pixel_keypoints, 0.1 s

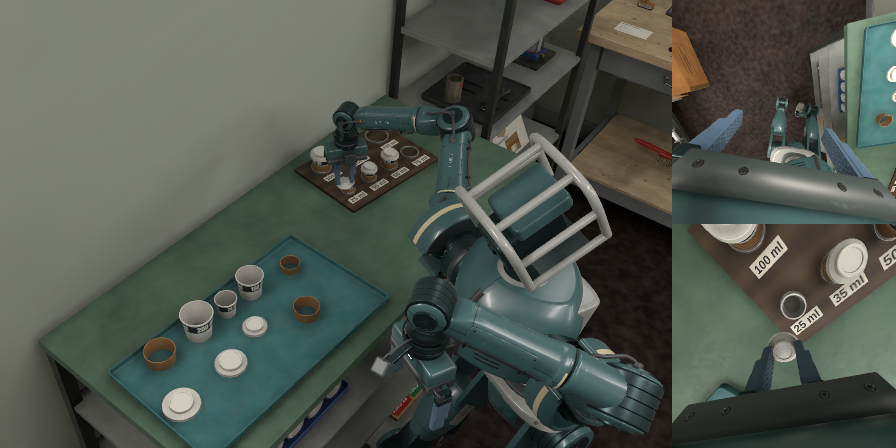R 24 -126 2102, -2 74 67, 96 -17 22, 29. L 127 265 1188, -3 74 67, -44 -61 65, 110. Base. Camera 1422, 2 -74 -67

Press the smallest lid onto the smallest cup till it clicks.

R512367514504420514518417513 L587677500 B500500500
